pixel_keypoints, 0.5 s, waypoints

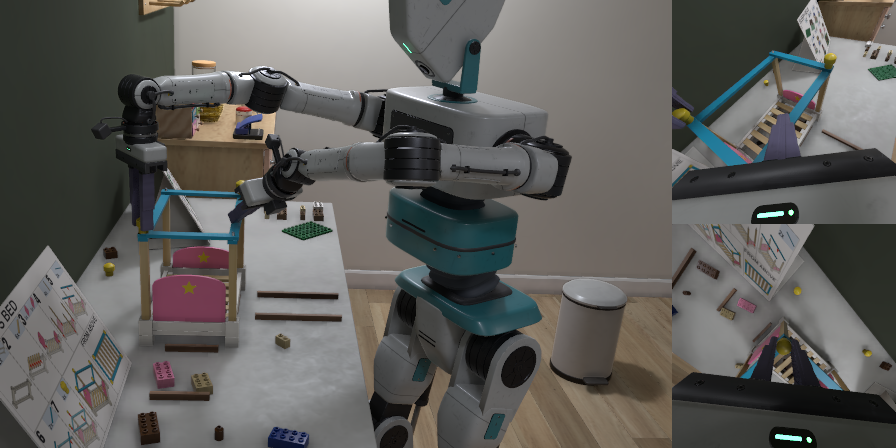R -386 -4 1458, -6 94 33, -64 -29 71, 26. L -216 -17 1568, -58 35 73, 72 -19 66, 0. Base. Camera 772, 6 -94 -33

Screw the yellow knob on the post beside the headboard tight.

R306409502305497507311493496 L428457500403487500396490500 B500500500
